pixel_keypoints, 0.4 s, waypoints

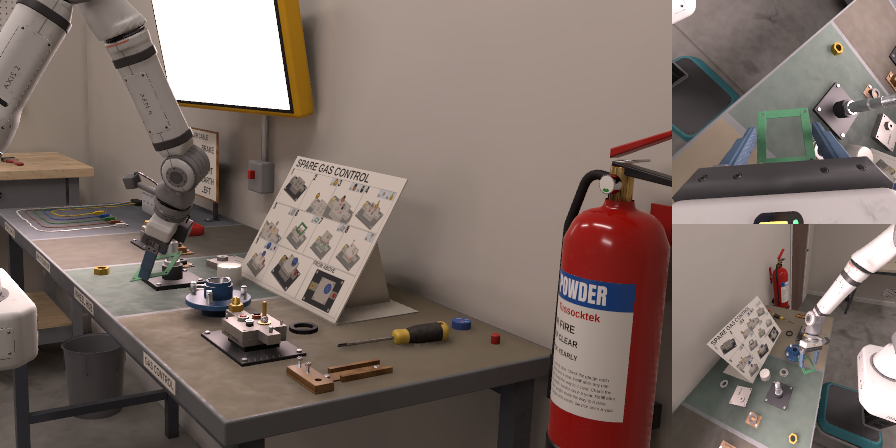R -349 69 1604, -37 75 55, 19 -51 84, 79. Camera 465, 3 -98 -18

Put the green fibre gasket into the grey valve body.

R347466493334569481329533480
